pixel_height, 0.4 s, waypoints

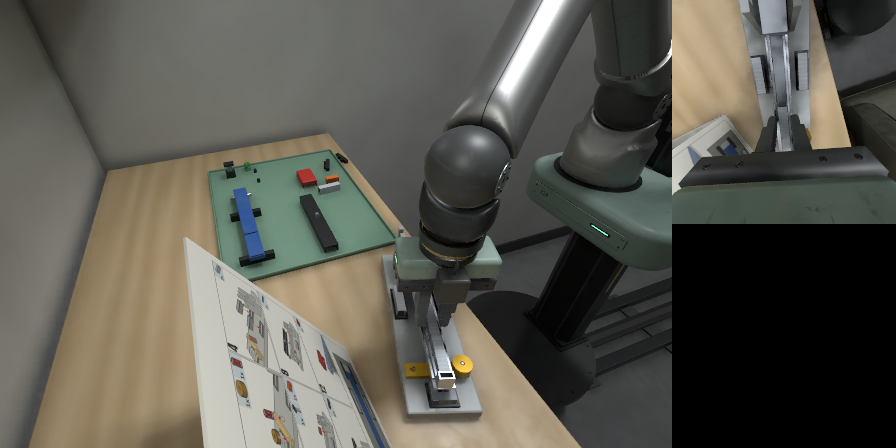R 118 398 303, 0 100 0, 100 0 1, 20. Camera 469, -2 62 78, 100 2 0

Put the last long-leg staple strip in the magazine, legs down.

R430284116500510500503
